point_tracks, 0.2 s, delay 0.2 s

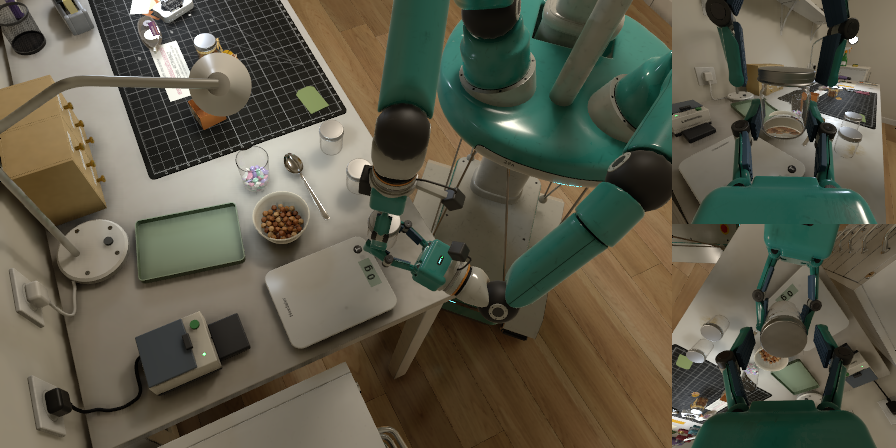R 81 -3 870, -1 49 87, -28 84 -47, 72. L 76 17 910, -86 -50 6, 48 -77 42, 49. Camera 1720, 1 -49 -87
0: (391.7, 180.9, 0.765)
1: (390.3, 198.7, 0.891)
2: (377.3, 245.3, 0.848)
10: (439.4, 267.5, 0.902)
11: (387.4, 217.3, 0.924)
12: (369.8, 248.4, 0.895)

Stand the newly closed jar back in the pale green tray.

0: (384.8, 176.6, 0.774)
1: (396.4, 203.2, 0.894)
2: (371.0, 243.7, 0.851)
10: (439.4, 267.5, 0.902)
11: (386.2, 219.4, 0.922)
12: (371.1, 246.2, 0.897)
